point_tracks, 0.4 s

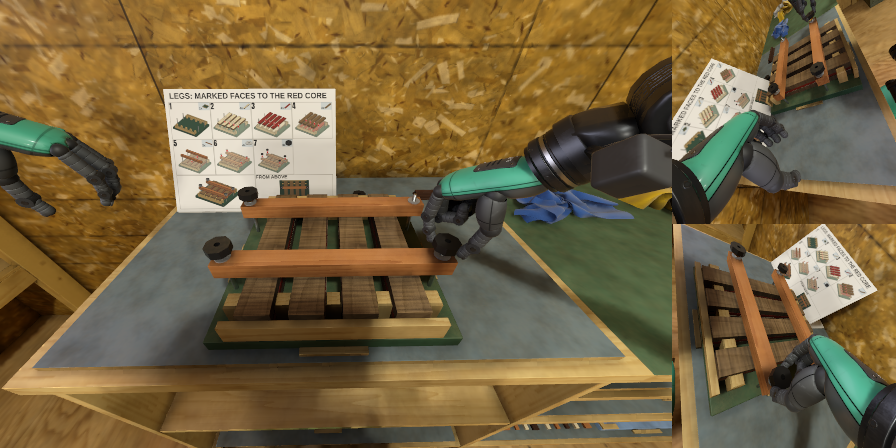R 161 26 325, -1 78 62, -72 -43 54, 18, tips 16 23 124, 15 68 125, 7 45 63, -10 43 56, -22 41 51. L -390 -34 337, 0 78 62, -90 28 -34, 55, tips 15 -12 124, 21 -82 126, 4 -81 125, -13 -82 122, -28 -84 109. Base. Head 0 26. Camera 742, 0 -78 -63
0: (479.6, 161.9, 0.251)
1: (459.3, 247.2, 0.315)
2: (433.2, 234.7, 0.335)
3: (0.016, 0.023, 0.124)
4: (0.015, 0.068, 0.125)
5: (0.007, 0.045, 0.063)
6: (-0.010, 0.043, 0.056)
7: (-0.022, 0.041, 0.051)
10: (0.9, 113.9, 0.262)
11: (41.9, 206.8, 0.324)
12: (106.5, 194.8, 0.350)
13: (0.015, -0.012, 0.124)
14: (0.021, -0.082, 0.126)
15: (0.004, -0.081, 0.125)
16: (-0.013, -0.082, 0.122)
17: (-0.028, -0.084, 0.109)
base: (0.000, 0.000, 0.000)
head: (0.000, 0.452)

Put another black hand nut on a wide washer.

0: (479.0, 164.4, 0.252)
1: (460.5, 249.7, 0.315)
2: (431.4, 235.6, 0.338)
3: (0.016, 0.020, 0.124)
4: (0.014, 0.072, 0.126)
6: (-0.010, 0.044, 0.056)
7: (-0.021, 0.041, 0.051)
10: (0.9, 113.9, 0.262)
11: (42.0, 206.8, 0.324)
12: (106.3, 194.8, 0.349)
15: (0.004, -0.082, 0.125)
